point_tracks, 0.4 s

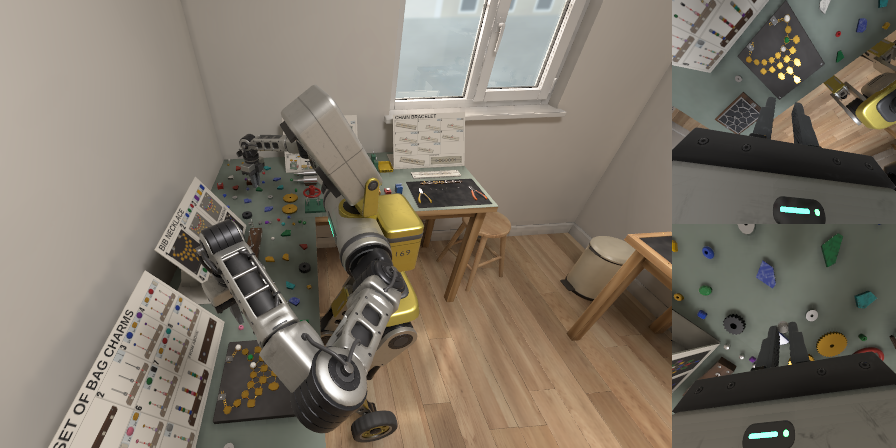R -378 -190 1463, 0 78 62, 42 -57 71, 14. L -192 190 659, 1 77 63, 75 -42 50, 24. Base. Camera 877, -1 -78 -63
0: (251.1, 160.1, 1.388)
1: (253.3, 184.8, 1.451)
2: (257.6, 181.3, 1.475)
10: (233.1, 274.4, 0.583)
11: (254.6, 306.0, 0.671)
12: (236.0, 317.7, 0.648)
base: (0.000, 0.000, 0.000)

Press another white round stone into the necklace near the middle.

0: (245.4, 163.7, 1.286)
1: (249.0, 189.2, 1.354)
2: (251.9, 187.0, 1.368)
